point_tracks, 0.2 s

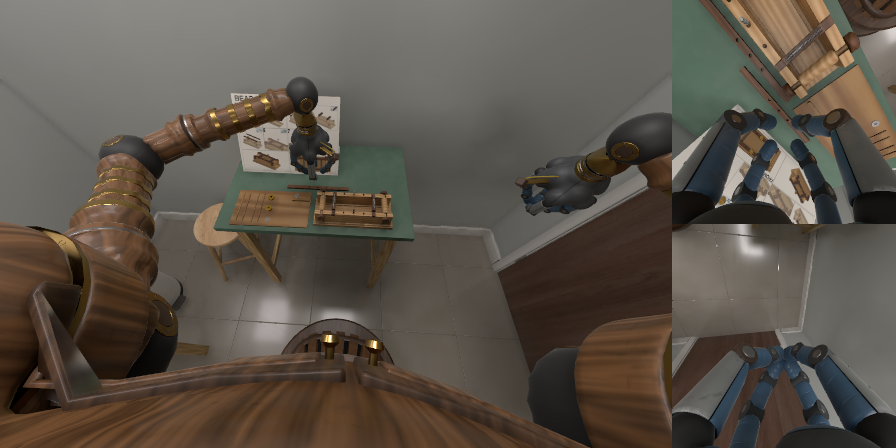R 568 -61 640, 19 28 94, 71 -70 7, 5, tips 0 -13 178, 11 0 179, 0 12 178, -12 0 178. L -78 -197 815, 3 44 90, 4 90 -44, 38, tips 0 29 179, 28 0 179, -1 -29 179, -28 0 179. Base. Camera 732, 0 -52 -85
0: (566.8, 182.7, 0.527)
1: (530.9, 204.8, 0.639)
2: (536.5, 198.7, 0.641)
3: (0.000, -0.013, 0.178)
4: (0.011, 0.000, 0.179)
5: (0.000, 0.012, 0.178)
6: (-0.012, 0.000, 0.178)
10: (309.2, 144.0, 0.707)
11: (313.4, 175.3, 0.802)
12: (313.5, 162.8, 0.828)
13: (0.000, 0.029, 0.179)
14: (0.028, 0.000, 0.179)
15: (-0.001, -0.029, 0.179)
16: (-0.028, 0.000, 0.179)
base: (0.000, 0.000, 0.000)

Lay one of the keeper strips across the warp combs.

0: (566.8, 182.7, 0.527)
1: (531.5, 204.2, 0.639)
2: (536.0, 199.3, 0.641)
3: (0.000, -0.011, 0.177)
4: (0.007, 0.000, 0.176)
5: (0.000, 0.008, 0.176)
6: (-0.009, 0.000, 0.176)
10: (305.8, 144.7, 0.733)
11: (311.9, 174.9, 0.828)
12: (308.4, 163.2, 0.853)
14: (0.029, 0.000, 0.179)
